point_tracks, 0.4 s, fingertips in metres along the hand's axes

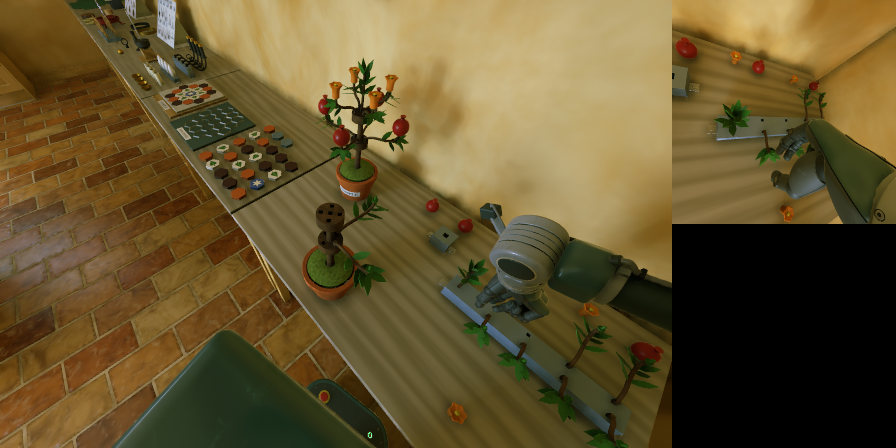R 315 163 501, -23 66 72, 97 12 20, 22, tips 15 28 124, 24 66 125, 6 65 125, -10 40 66, -22 39 59. Base. Camera 1514, 0 -61 -79
0: (536.4, 272.3, 0.415)
1: (479.7, 301.7, 0.496)
2: (497.1, 302.8, 0.505)
3 thumb: (0.015, 0.028, 0.124)
4 index: (0.024, 0.066, 0.125)
5 middle: (0.006, 0.065, 0.125)
6 ring: (-0.010, 0.040, 0.066)
7 little: (-0.022, 0.039, 0.059)
base: (0.000, 0.000, 0.000)

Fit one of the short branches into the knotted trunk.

0: (571.4, 304.5, 0.417)
1: (506.1, 318.5, 0.512)
2: (525.6, 329.0, 0.507)
6 ring: (-0.010, 0.040, 0.065)
7 little: (-0.021, 0.039, 0.059)
